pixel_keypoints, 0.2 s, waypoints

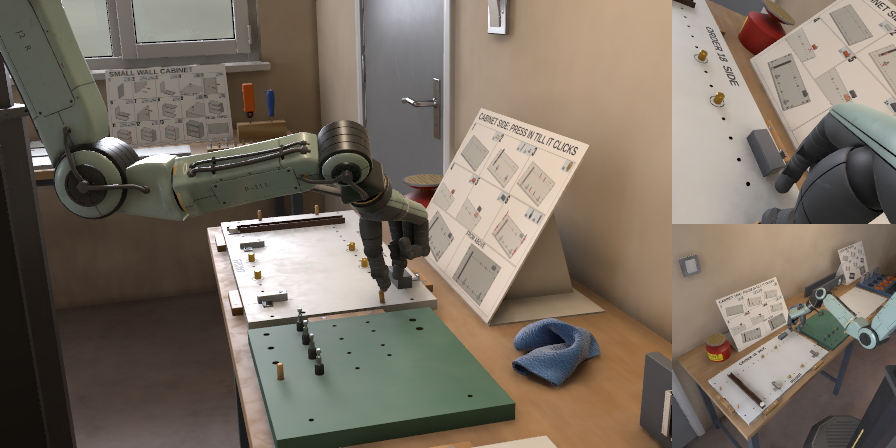R 88 79 1194, 8 94 34, 60 -32 74, 8, tips 20 36 149, 21 75 150, 8 52 89, -13 49 80. Base. Camera 457, -4 -96 -28

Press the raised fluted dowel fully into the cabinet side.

R551462499549575498561563502t499493501i500500500m500500500r500500500 B500500500
